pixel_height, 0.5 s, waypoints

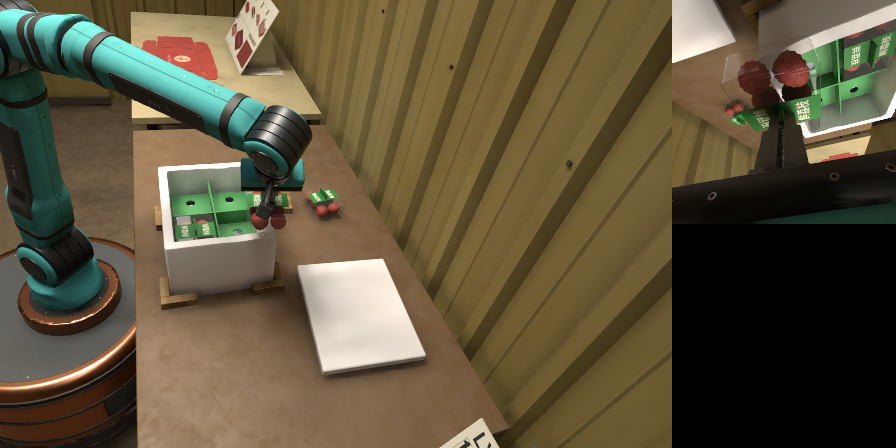R -54 546 696, -8 87 49, -98 1 -19, 3. Base. Camera 810, 10 65 75, 99 -15 0

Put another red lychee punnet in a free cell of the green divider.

R240199209500482500497
